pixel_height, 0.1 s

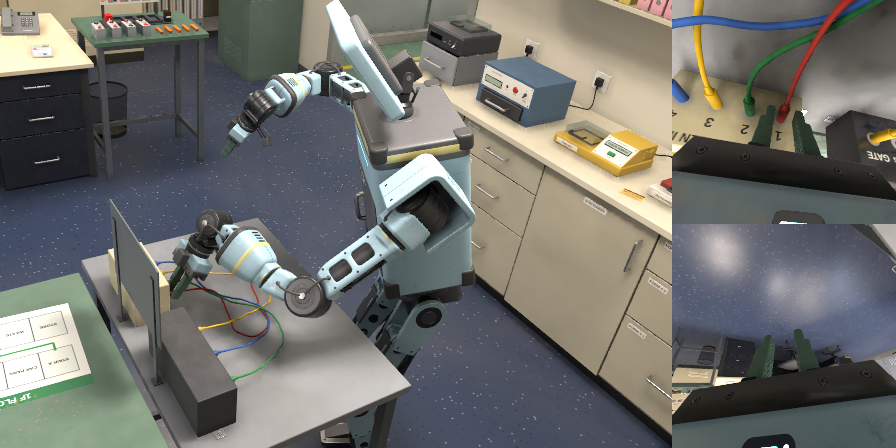R -231 1019 1926, -48 86 16, -28 2 -96, 29. L -290 1136 1366, -44 85 -28, 55 1 -84, 26. Base. Camera 1196, 6 54 84, 99 -11 0

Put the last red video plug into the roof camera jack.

R226150177 L174288063 B500500500
